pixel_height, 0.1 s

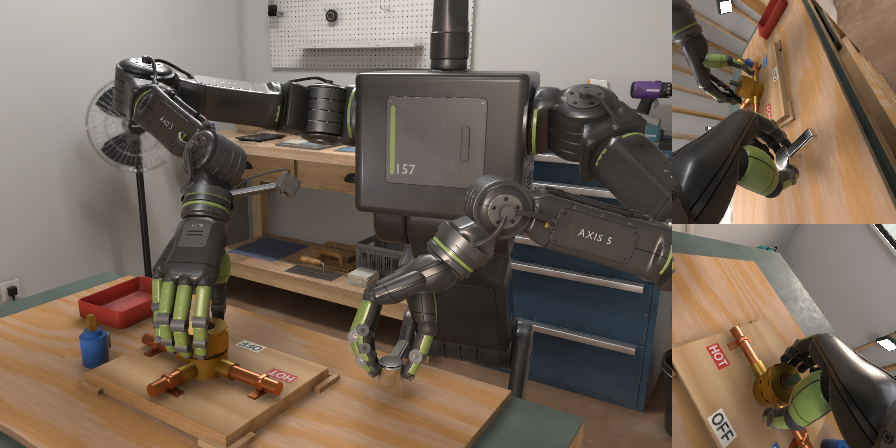R -158 326 704, 0 100 0, -13 -1 -99, 66, tips 15 6 124, 21 88 126, 4 88 126, -13 88 122, -27 89 109. L 65 354 670, -10 94 -32, 95 0 -31, 25, tips 16 -28 124, 21 -68 125, 4 -67 126, -12 -63 122, -28 -65 109. Base. Camera 405, 0 26 97, 100 1 0

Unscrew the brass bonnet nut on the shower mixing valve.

R206332079500547499499t500500500m500500500r500500500l500501500 L392364052500500500485t502483495i499513496m500505498r500500500l500500500 B500500500
